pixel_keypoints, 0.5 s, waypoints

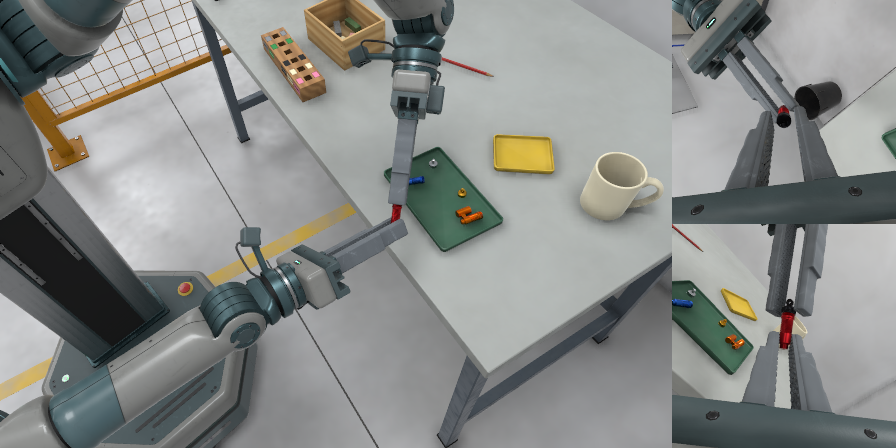R 84 7 742, 84 -44 32, 42 13 -90, 12. L 90 -41 738, -12 99 11, 17 -9 98, 24. Camera 771, -8 -57 -82

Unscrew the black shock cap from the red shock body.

R487563500553504493560507508 L572332500576459474546453527
